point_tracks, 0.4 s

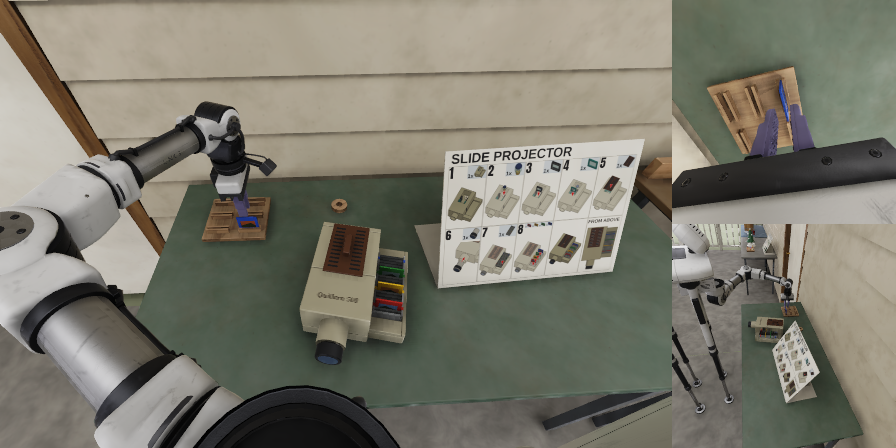R -221 -39 743, 0 67 74, 5 74 -67, 17. Base. Camera 619, 0 -67 -74
0: (230.4, 166.2, 0.655)
1: (243.9, 201.5, 0.756)
2: (241.5, 212.3, 0.731)
base: (0.000, 0.000, 0.000)

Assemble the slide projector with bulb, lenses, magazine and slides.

0: (231.8, 170.0, 0.662)
1: (244.8, 204.4, 0.763)
2: (242.5, 215.2, 0.738)
